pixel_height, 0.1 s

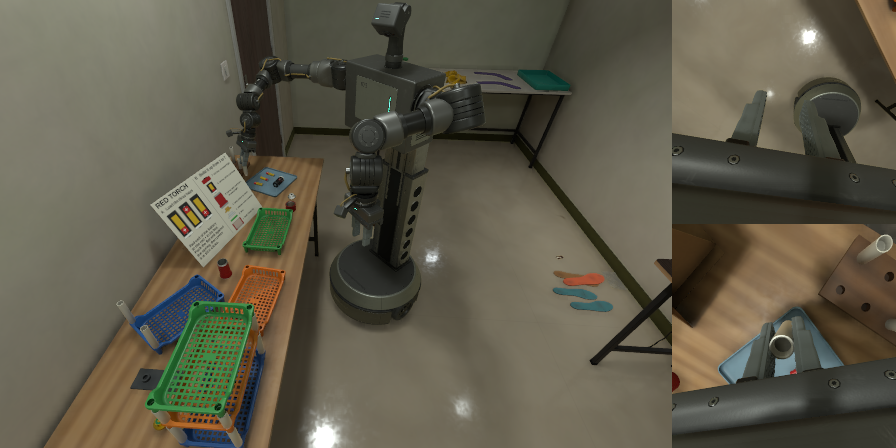R -443 799 1395, -28 94 -21, -61 0 79, 18. L 74 607 663, 1 100 0, -53 1 84, 36. Base. Camera 943, 1 65 76, 100 -1 0

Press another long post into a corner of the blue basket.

R249165146500486499482 L360235336500500500500 B500500500
